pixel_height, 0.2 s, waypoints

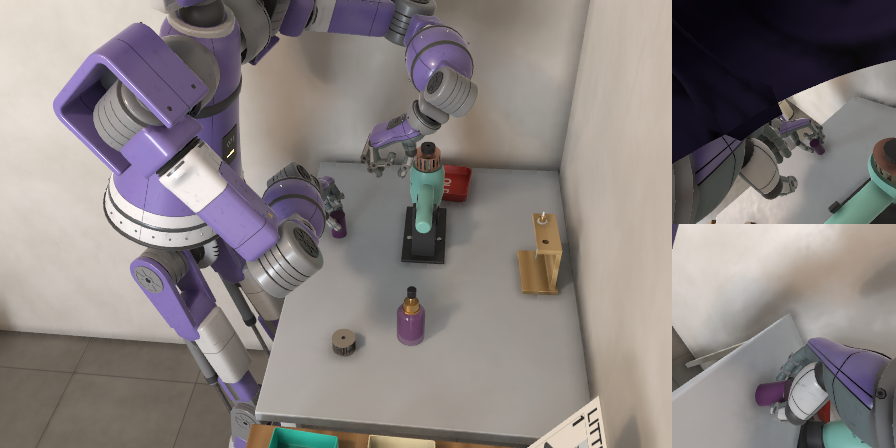R -52 1032 1240, 49 87 1, -2 0 100, 28, tips 15 23 124, 23 66 125, 6 65 125, -10 40 63. L 61 843 1151, -2 100 1, 96 3 -29, 27, tips 15 -26 124, 24 -68 125, 6 -68 125, -10 -40 66. Base. Camera 1075, -3 65 76, 100 5 0

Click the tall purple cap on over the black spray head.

R336214055500501500485t501512497i499493498m500494498r500500498 L390169231500500500499t501500500m500500500r500500500 B500500500
